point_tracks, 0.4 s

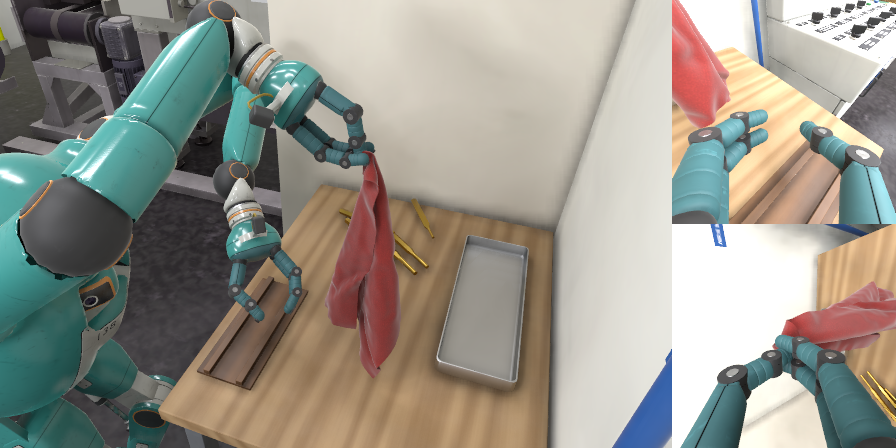R 32 -91 637, 77 63 7, -51 55 66, 0, tips 0 2 142, 12 -1 146, -12 -4 143. L -100 133 801, 33 89 -31, -92 23 -32, 34, tips 0 26 146, 12 -25 147, -12 -25 147. Base. Camera 1583, 1 -80 -60
0: (286.6, 90.1, 0.630)
1: (364.5, 146.0, 0.631)
2: (356.0, 156.2, 0.644)
3: (0.000, 0.002, 0.142)
4: (0.012, -0.001, 0.146)
5: (-0.012, -0.004, 0.143)
10: (251.5, 238.6, 0.838)
11: (256.3, 311.0, 0.792)
12: (288.5, 301.5, 0.810)
13: (0.000, 0.026, 0.146)
14: (0.012, -0.025, 0.147)
15: (-0.012, -0.025, 0.147)
base: (0.000, 0.000, 0.000)

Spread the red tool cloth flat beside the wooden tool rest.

0: (297.0, 78.9, 0.668)
1: (370.6, 131.1, 0.669)
2: (362.6, 141.1, 0.682)
3: (0.000, 0.018, 0.131)
4: (0.012, -0.018, 0.136)
5: (-0.012, -0.016, 0.136)
10: (251.4, 238.6, 0.838)
11: (256.0, 310.9, 0.792)
12: (288.6, 301.3, 0.810)
13: (0.000, 0.027, 0.145)
